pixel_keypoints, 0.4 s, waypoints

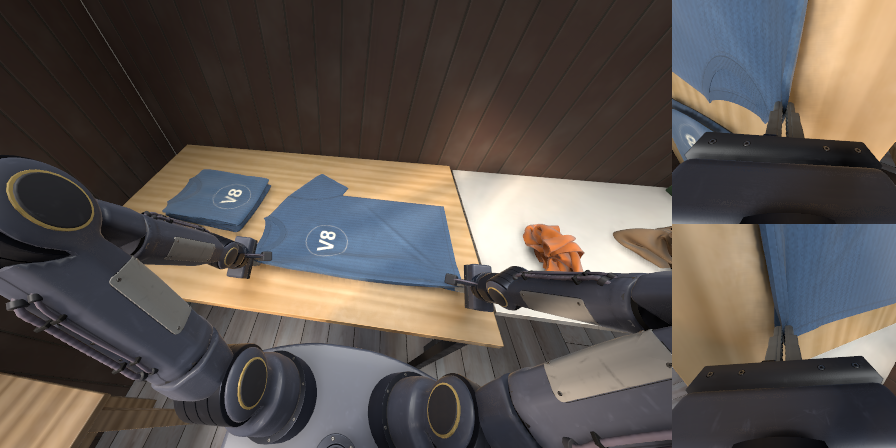R 367 186 664, 6 26 96, 12 -96 25, 4. L -256 119 721, 6 26 96, -13 96 -25, 5. Base. Head 8 50. Camera 656, 0 -64 -77

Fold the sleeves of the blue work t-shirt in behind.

R645593499622603495622581504 L403547500418565497422544504 E499500
